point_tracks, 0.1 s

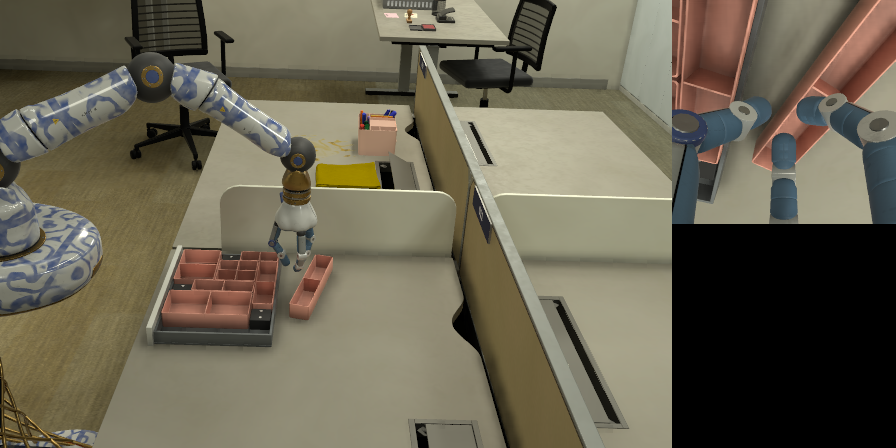R -91 82 1658, -5 89 45, 98 13 -14, 21, tips 0 -18 147, 16 9 146, -16 9 147. Base. Camera 1664, 4 -89 -45
0: (295.2, 211.2, 1.605)
1: (284.7, 258.9, 1.661)
2: (302.9, 261.4, 1.655)
3: (0.000, -0.018, 0.147)
4: (0.016, 0.009, 0.146)
5: (-0.016, 0.009, 0.147)
base: (0.000, 0.000, 0.000)

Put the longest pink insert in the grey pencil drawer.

0: (304.2, 215.7, 1.621)
1: (294.2, 262.6, 1.679)
2: (311.9, 265.2, 1.672)
3: (0.000, -0.019, 0.147)
4: (0.015, 0.009, 0.146)
5: (-0.016, 0.009, 0.146)
